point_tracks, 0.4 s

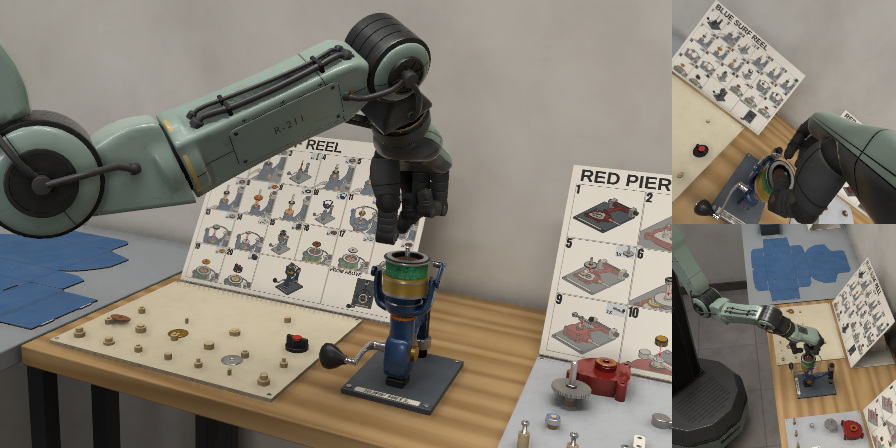R 79 19 916, -1 96 29, 40 -26 88, 15, tips 22 32 129, 23 80 131, 8 52 89, -13 49 80. Base. Camera 440, 5 -97 -25
0: (402.0, 142.7, 0.881)
1: (393.6, 241.9, 0.901)
2: (402.8, 234.0, 0.931)
3: (0.022, 0.032, 0.129)
4: (0.023, 0.080, 0.131)
5: (0.008, 0.052, 0.089)
6: (-0.013, 0.049, 0.080)
base: (0.000, 0.000, 0.000)

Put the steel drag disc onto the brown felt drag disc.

0: (340.0, 157.0, 0.902)
1: (332.6, 253.6, 0.922)
2: (342.2, 245.2, 0.954)
3: (0.022, 0.033, 0.129)
6: (-0.013, 0.049, 0.079)
